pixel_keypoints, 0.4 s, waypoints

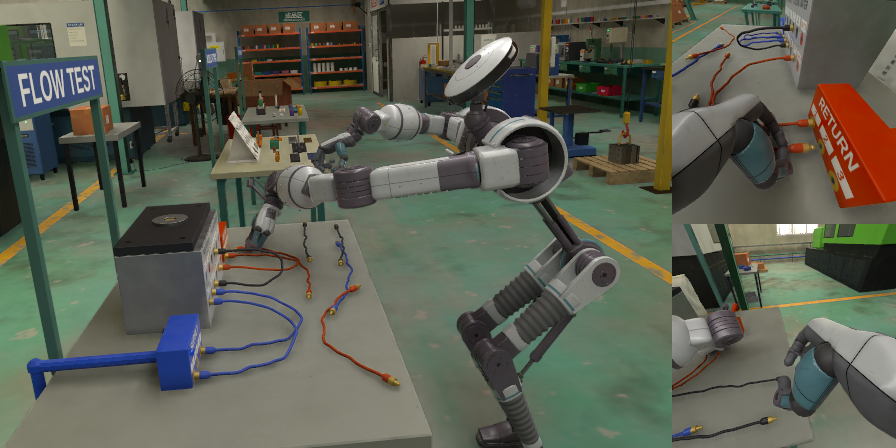R -30 -189 2322, -14 96 -26, -94 -5 33, 10, tips 24 37 133, 26 80 135, 9 54 93. L -295 88 2106, -50 84 21, -23 -37 90, 0, tips 25 -45 134, 28 -65 136, 9 -56 79. Base. Camera 667, -5 -96 -28

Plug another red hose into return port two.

R495378500496423499486422501t500500499i500500500m500500501 L424493500406537499407540499t501483490i502515490m500501501 B500500500
